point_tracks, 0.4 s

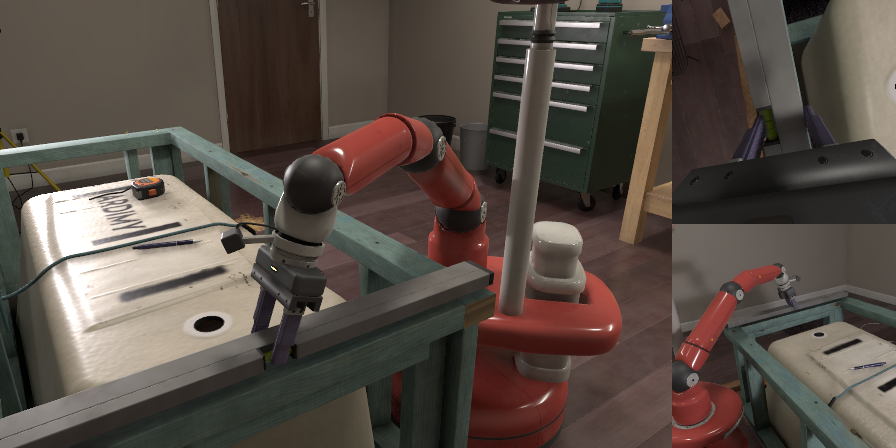R -90 161 740, -28 94 18, -54 -31 78, 52. Camera 1036, -1 -93 -38
0: (291.6, 259.3, 0.718)
1: (280.3, 355.8, 0.712)
2: (256.4, 330.2, 0.768)

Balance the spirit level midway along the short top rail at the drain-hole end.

0: (292.8, 267.5, 0.724)
1: (279.8, 361.4, 0.721)
2: (259.3, 339.0, 0.770)
